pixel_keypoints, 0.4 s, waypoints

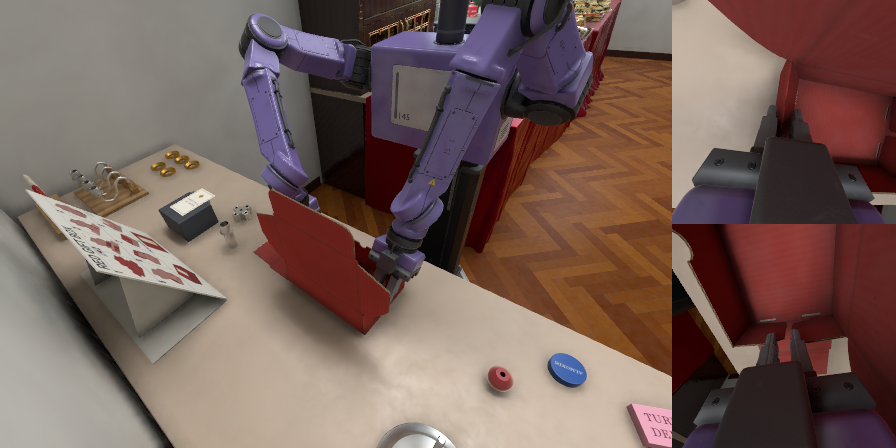R -72 44 764, 15 68 72, -63 63 -46, 20. L 96 151 652, -26 88 40, -75 -44 49, 22. Base. Camera 1393, -9 -74 -67

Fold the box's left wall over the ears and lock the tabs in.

R459480511477520512465539508 L564540538540611504551620513
